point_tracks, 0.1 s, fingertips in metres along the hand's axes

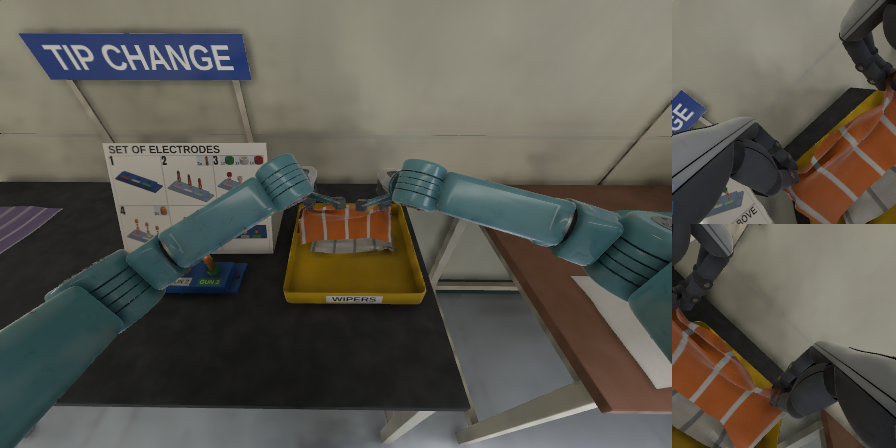R 114 -49 593, 1 51 86, 0 -86 51, 0, tips 15 39 124, 21 51 125, 4 49 124. L -63 -53 590, 0 51 86, 0 86 -51, 0, tips 15 -36 124, 21 -48 125, 4 -50 124. Base. Head 0 43. Camera 536, 0 -73 -68
0: (390.7, 168.7, 0.490)
1: (381.7, 206.4, 0.588)
2: (381.0, 199.8, 0.598)
3 thumb: (0.015, 0.039, 0.124)
4 index: (0.021, 0.051, 0.125)
5 middle: (0.004, 0.049, 0.124)
10: (303.9, 166.4, 0.487)
11: (308.9, 204.7, 0.585)
12: (309.4, 198.1, 0.595)
13 thumb: (0.015, -0.036, 0.124)
14 index: (0.021, -0.048, 0.125)
15 middle: (0.004, -0.050, 0.124)
base: (0.000, 0.000, 0.000)
head: (-0.002, 0.751)

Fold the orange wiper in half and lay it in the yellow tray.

0: (390.5, 164.1, 0.527)
1: (381.6, 199.7, 0.626)
2: (380.9, 193.4, 0.636)
3 thumb: (0.016, 0.050, 0.120)
4 index: (0.020, 0.041, 0.121)
5 middle: (0.004, 0.048, 0.124)
10: (309.1, 161.4, 0.522)
11: (313.2, 197.4, 0.622)
12: (313.6, 191.2, 0.631)
13 thumb: (0.017, -0.049, 0.120)
14 index: (0.020, -0.039, 0.120)
15 middle: (0.004, -0.048, 0.123)
